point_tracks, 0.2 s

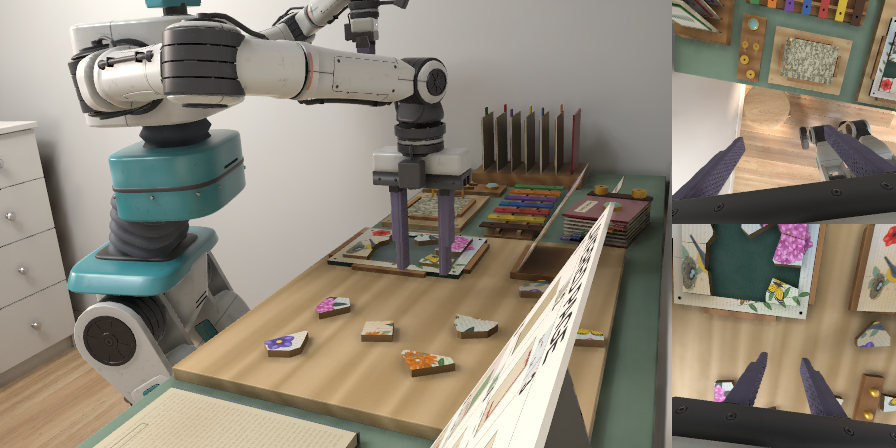R 128 56 916, 7 95 30, 88 9 -47, 53. L 75 -293 1428, 7 95 29, -15 30 -94, 128. Base. Camera 1203, -7 -95 -30
0: (420.6, 181.3, 0.879)
1: (399.8, 258.6, 0.933)
2: (447.1, 264.3, 0.898)
10: (365.0, 39.1, 1.393)
11: (364.8, 97.8, 1.359)
12: (371.1, 90.7, 1.498)
base: (0.000, 0.000, 0.000)

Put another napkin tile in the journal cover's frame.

0: (420.8, 191.6, 0.826)
1: (404.5, 269.7, 0.890)
2: (442.8, 283.7, 0.833)
10: (365.0, 39.0, 1.393)
11: (364.8, 97.7, 1.358)
12: (371.1, 90.5, 1.498)
